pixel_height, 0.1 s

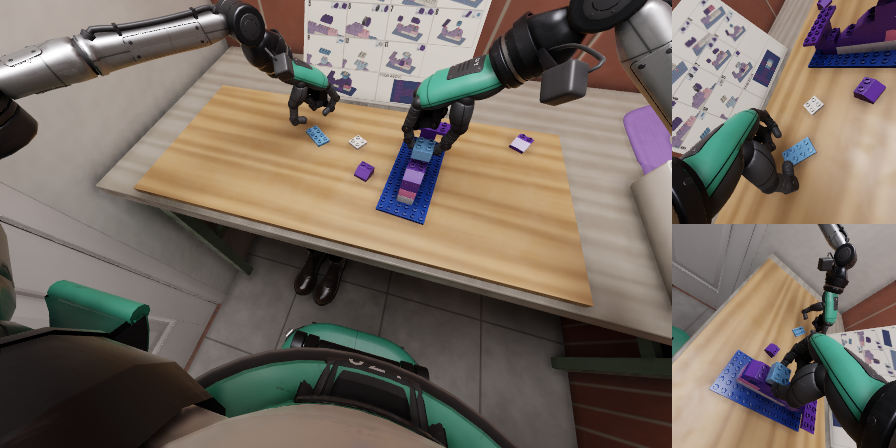R 137 289 307, 0 100 1, -92 0 40, 15, tips 15 26 124, 16 67 125, 6 45 63, -10 43 56, -22 41 51. L -64 358 471, -5 100 -3, -85 -6 -53, 25, tips 17 -19 106, 16 -75 108, 7 -44 74, -10 -40 66, -21 -39 60. Base. Camera 419, -4 87 48, 100 4 0

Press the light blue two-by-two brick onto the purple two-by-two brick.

R424145127500501502485t502521493i502479493m500499500r500500500l501499500 L314119061500500500501t500500500i500500500m500500500l500500500 B500500500
